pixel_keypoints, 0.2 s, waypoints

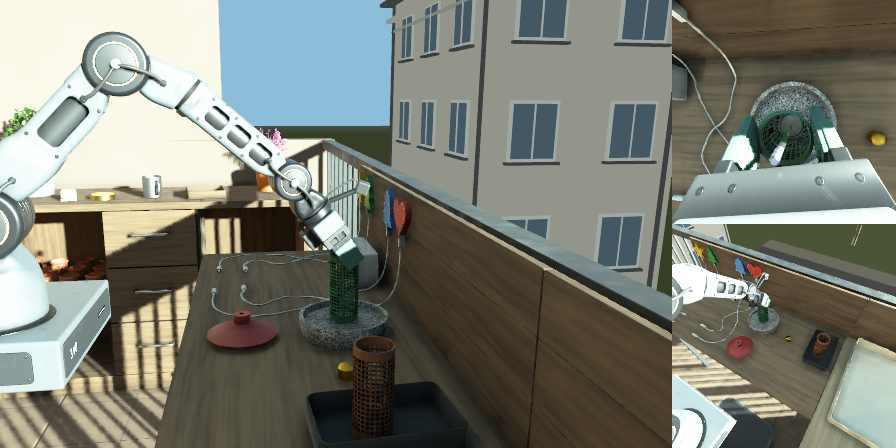R 22 60 1097, 56 75 36, 31 21 -93, 56. Camera 456, 1 -98 -22

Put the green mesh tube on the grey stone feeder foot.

R474476501505539496516552505
